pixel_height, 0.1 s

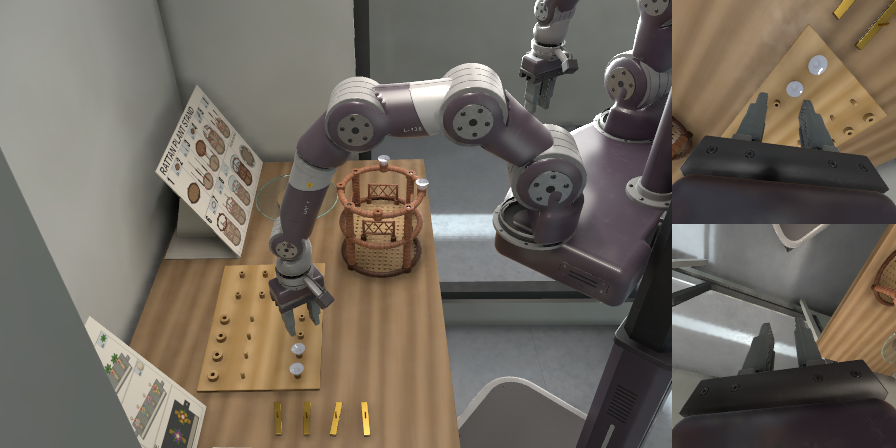R 429 701 1260, -1 100 0, -88 -1 -47, 29. L -113 909 806, 1 100 0, -87 1 -48, 42. Base. Camera 1010, -3 63 77, 100 5 0

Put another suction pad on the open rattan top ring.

R536103309500500500500 L296336070499500502500 B500500500
